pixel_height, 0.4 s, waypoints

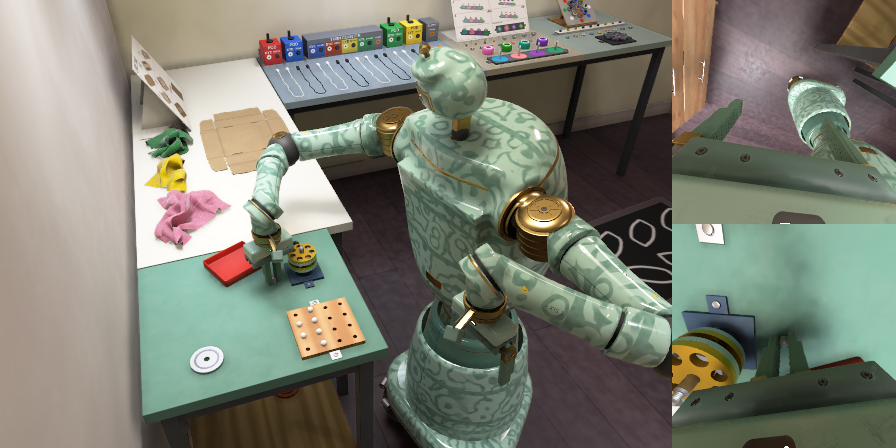R -192 908 1023, 0 100 0, -82 0 -58, 13. L 232 788 662, 7 100 4, -50 0 87, 110. Base. Camera 924, -2 59 81, 100 4 0

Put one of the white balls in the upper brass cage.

R272272032500500500498
